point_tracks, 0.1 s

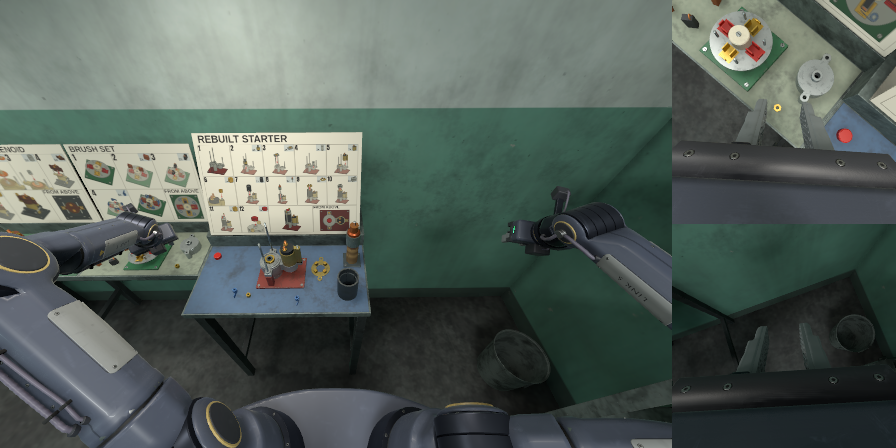R 474 43 651, 15 18 97, 97 18 -18, 33. L -560 69 794, -34 26 90, 80 -42 43, 36. Base. Head 0 45. Camera 749, 0 -71 -71
0: (545.0, 232.7, 0.534)
1: (503.0, 237.2, 0.656)
2: (525.1, 241.1, 0.646)
10: (149.1, 236.3, 0.686)
11: (171.2, 240.4, 0.806)
12: (152.1, 248.3, 0.782)
base: (0.000, 0.000, 0.000)
head: (0.002, 0.786)

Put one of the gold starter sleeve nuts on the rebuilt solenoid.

0: (544.9, 232.7, 0.534)
1: (502.9, 237.2, 0.656)
2: (525.1, 241.1, 0.646)
10: (152.7, 249.1, 0.721)
11: (175.4, 250.6, 0.842)
12: (157.2, 257.6, 0.821)
